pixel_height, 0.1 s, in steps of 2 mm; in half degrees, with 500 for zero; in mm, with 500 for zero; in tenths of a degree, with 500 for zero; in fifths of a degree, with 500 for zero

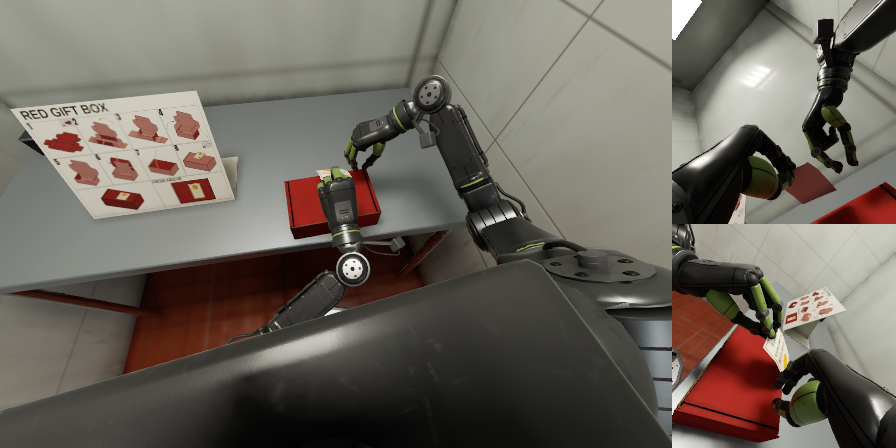R 65 455 428, -14 99 -1, -99 -14 -2, 10, tips 15 34 124, 24 59 125, 6 60 125, -10 40 66, -22 39 60. L 4 419 353, -20 40 90, 8 92 -39, 0, tips 15 -39 124, 23 -49 125, 6 -51 125, -10 -42 57, -22 -41 52. Base. Head -15 61. Camera 1396, 0 88 48, 100 0 0

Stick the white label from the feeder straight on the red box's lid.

R359164471500500500500t500500500i500500500m500500500l500500500 L338177488499501499500t501493497i500500500m500504498r500501500l500500500 B500500500 E501500
